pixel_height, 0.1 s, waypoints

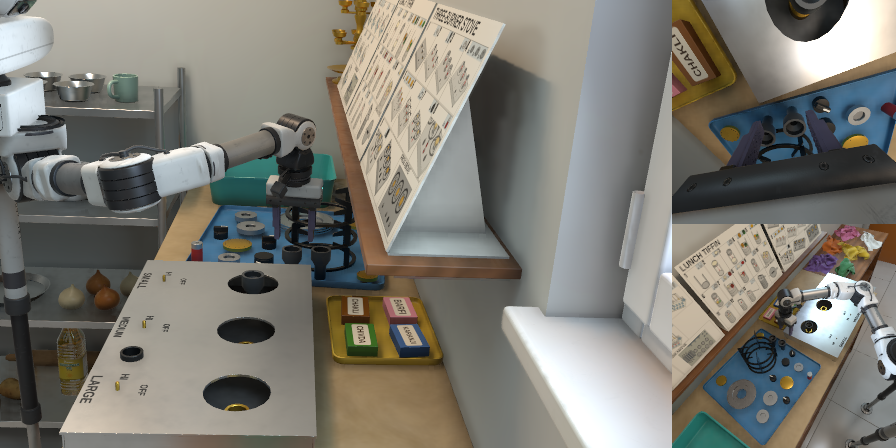R -61 539 1462, 1 99 11, -100 0 10, 59. Base. Camera 667, 2 33 94, 100 -5 0

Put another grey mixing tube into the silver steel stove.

R303231123514534496500 B500500500
